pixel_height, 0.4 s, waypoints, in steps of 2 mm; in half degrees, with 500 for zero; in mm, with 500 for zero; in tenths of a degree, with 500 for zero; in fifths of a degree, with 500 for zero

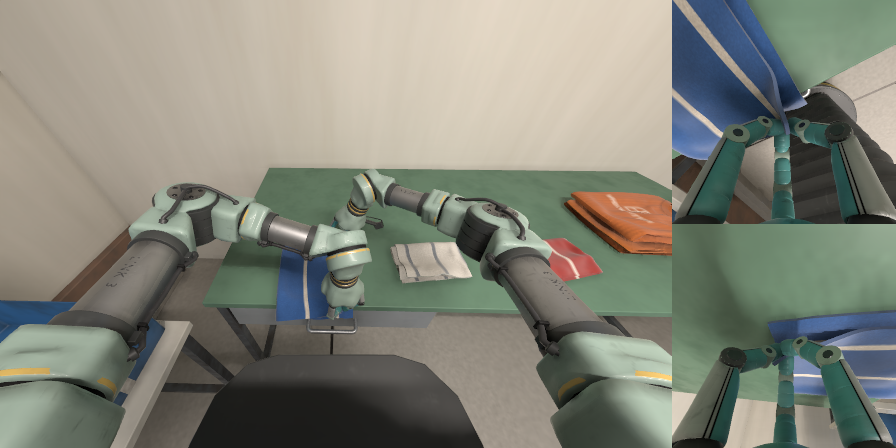R 12 539 523, -31 94 15, -58 -6 -82, 0, tips 0 -8 143, 8 -2 143, -2 4 142. L 11 544 281, -3 100 6, 100 3 -1, 0, tips 0 11 144, 6 -3 143, -4 -5 141. Base. Head 0 42. Camera 1377, 0 67 74, 100 0 0

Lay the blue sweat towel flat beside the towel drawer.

R339238417500500500533t500524483i467488471m526481472 L340307415500500500528t500475482i470517471m525517475 B500500500
